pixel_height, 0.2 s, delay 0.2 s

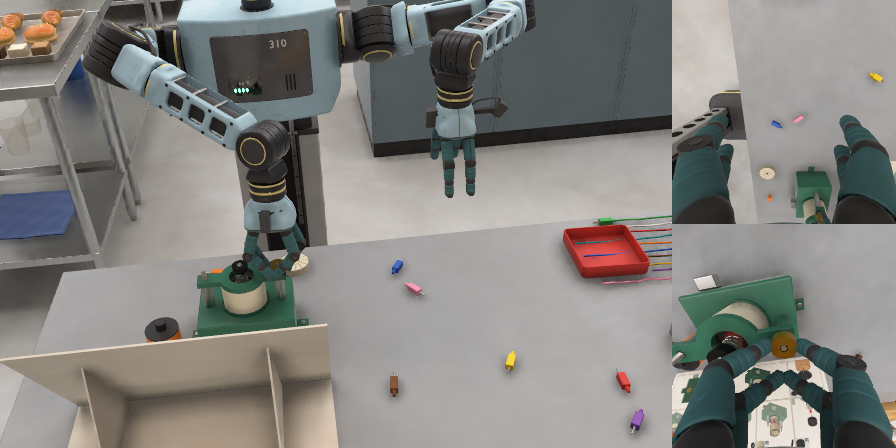R -148 734 932, -1 99 -17, 100 0 -7, 20, tips 19 -18 131, 19 18 131, -19 6 127, -19 -6 127. L 169 649 1085, 0 100 0, 8 0 -100, 112, tips 19 66 131, 19 -66 131, -19 -66 131, -19 66 131. Base. Camera 885, -3 57 82, 100 6 0

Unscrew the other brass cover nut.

R282265152500410500485t500517494i500476489m500488494r500511494 L451169236500500500500 B500500500
